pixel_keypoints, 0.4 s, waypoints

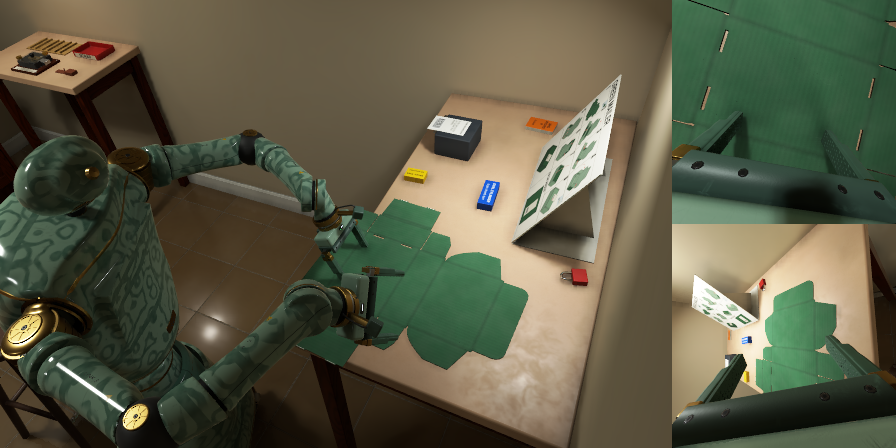R 110 154 965, 75 8 65, -10 100 -1, 110. L 43 89 1291, 46 75 47, -47 66 -59, 110. Base. Camera 983, -12 -71 -69

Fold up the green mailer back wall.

R510621500 L492499505501580504525524507 B500500500
